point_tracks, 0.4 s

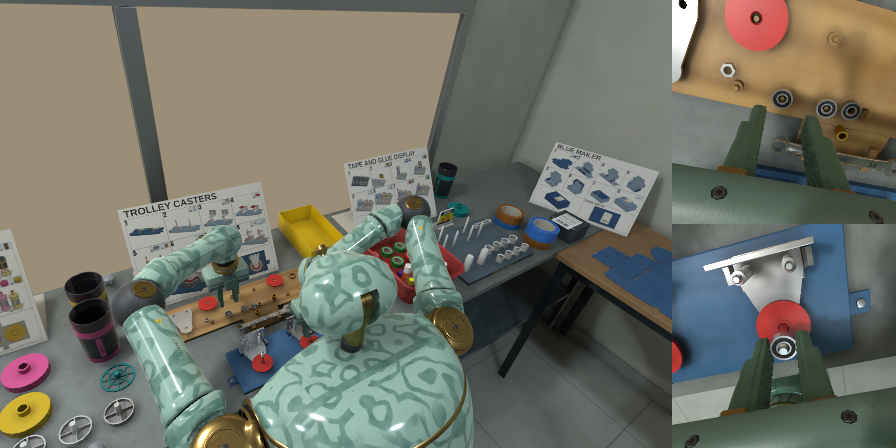R -67 285 1070, -11 81 58, 84 -24 49, 20. L -302 212 1116, -9 82 57, 83 -25 49, 31. Base. Camera 926, 10 -81 -58
0: (313.4, 297.9, 1.000)
1: (303.5, 332.0, 1.060)
2: (316.5, 326.4, 1.080)
10: (224.5, 266.3, 1.048)
11: (235.9, 295.7, 1.129)
12: (218.3, 301.8, 1.104)
base: (0.000, 0.000, 0.000)

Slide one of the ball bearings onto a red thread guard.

0: (312.6, 299.7, 1.004)
1: (306.1, 332.1, 1.069)
2: (312.5, 329.3, 1.079)
